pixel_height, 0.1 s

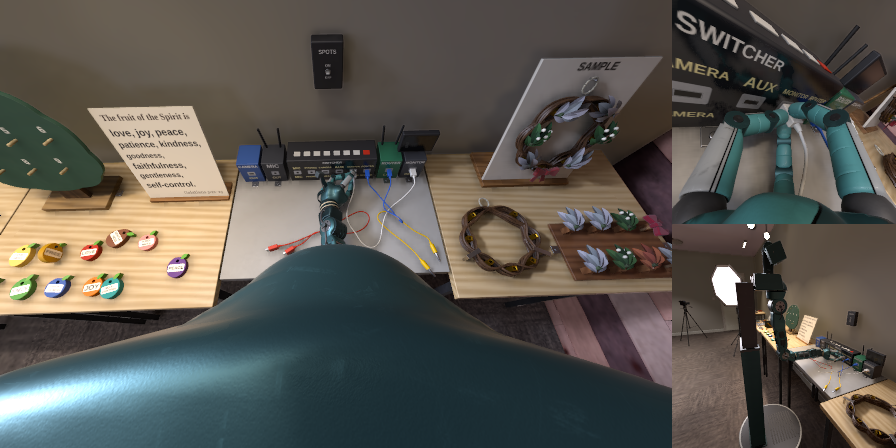R 50 668 518, 51 14 85, 86 -10 -50, 2, tips 0 -3 147, 13 8 151, -9 5 151. Base. Head 1 64. Camera 717, 0 90 44, 100 0 0

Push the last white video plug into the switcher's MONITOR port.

R350173051500500500513t500511493i471484479m528484478
